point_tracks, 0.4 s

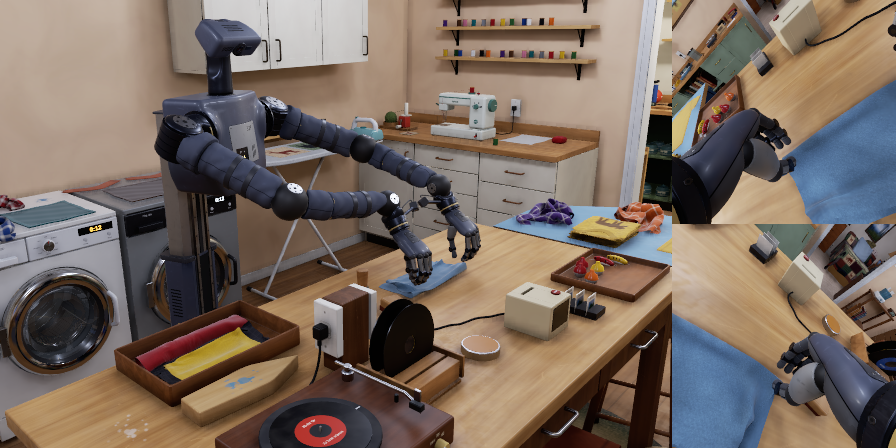R 225 148 1771, -1 95 33, 71 24 -66, 18, tips 15 31 124, 21 64 125, 4 63 125, -12 65 122, -28 67 109. L 376 96 1927, -1 94 33, -71 -24 66, 20, tips 15 -29 124, 21 -63 125, 4 -64 125, -13 -64 122, -28 -67 109. Base. Camera 734, -2 -95 -30
0: (418.1, 235.8, 1.732)
1: (410.3, 274.2, 1.784)
2: (421.1, 278.2, 1.759)
3: (0.015, 0.031, 0.124)
4: (0.021, 0.064, 0.125)
5: (0.004, 0.063, 0.125)
6: (-0.012, 0.065, 0.122)
7: (-0.028, 0.067, 0.109)
10: (462.0, 217.3, 1.887)
11: (453.3, 252.9, 1.940)
12: (464.3, 256.5, 1.914)
13: (0.015, -0.029, 0.124)
14: (0.021, -0.063, 0.125)
15: (0.004, -0.064, 0.125)
16: (-0.013, -0.064, 0.122)
17: (-0.028, -0.067, 0.109)
base: (0.000, 0.000, 0.000)

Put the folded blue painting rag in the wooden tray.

0: (419.0, 245.5, 1.738)
1: (410.5, 283.0, 1.792)
2: (421.7, 287.4, 1.766)
3: (0.015, 0.030, 0.125)
5: (0.004, 0.064, 0.125)
7: (-0.028, 0.066, 0.109)
10: (462.7, 226.5, 1.893)
11: (454.0, 261.6, 1.946)
12: (464.0, 265.2, 1.922)
14: (0.021, -0.064, 0.126)
16: (-0.013, -0.065, 0.122)
